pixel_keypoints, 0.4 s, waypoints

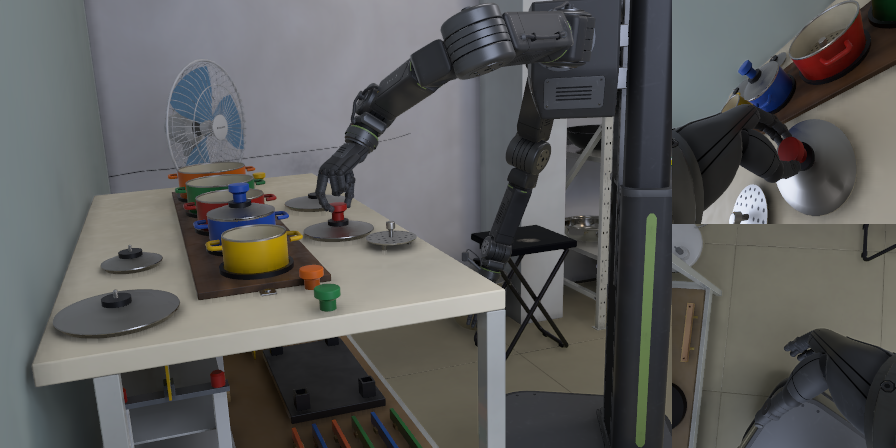R 387 262 1937, -40 79 -46, 11 54 83, 81, tips 13 -10 103, 18 89 104, 3 90 105, -11 90 102, -24 88 86. L 3 -38 1288, 6 97 23, 84 -18 52, 28, tips 12 -19 104, 20 -60 105, 5 -59 105, -8 -34 51, -18 -33 46. Base. Camera 1177, -6 -97 -24

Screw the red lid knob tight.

R646583500634623500632646500i500500500r500500500 L496378500508472489491472513t502478493i499512497m500511496r500500497l500499497 B500500500
